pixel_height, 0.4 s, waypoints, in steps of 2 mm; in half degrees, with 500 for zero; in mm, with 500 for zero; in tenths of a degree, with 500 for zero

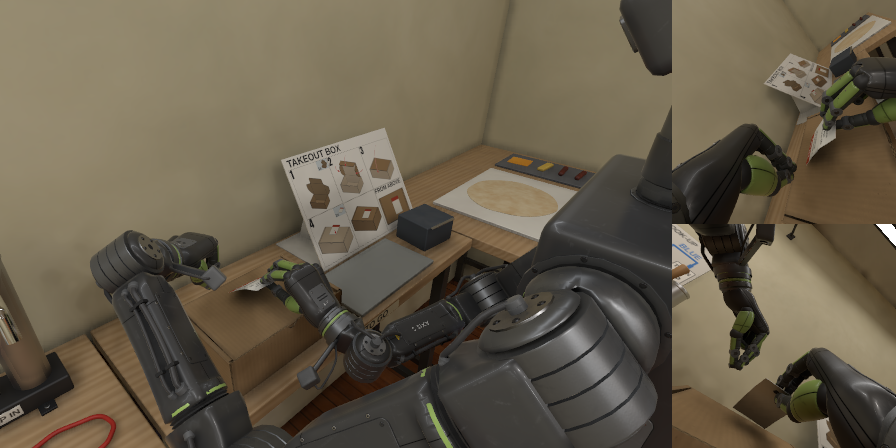R -112 454 592, -71 31 64, -22 -95 21, 0, tips 14 42 123, 23 53 125, 5 52 125, -10 43 56, -22 42 51. L -215 440 577, 1 94 35, -22 34 -91, 0, tips 14 -42 124, 24 -48 125, 6 -51 125, -10 -41 61, -22 -40 55. Base. Camera 1412, 1 49 87, 100 -2 0

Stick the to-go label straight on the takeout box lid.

R271299460487496484500t500516493i498491496m501491496r500500500l500500500 L234274476500500500500t500496499i500498500m500501500r500500501l501500501
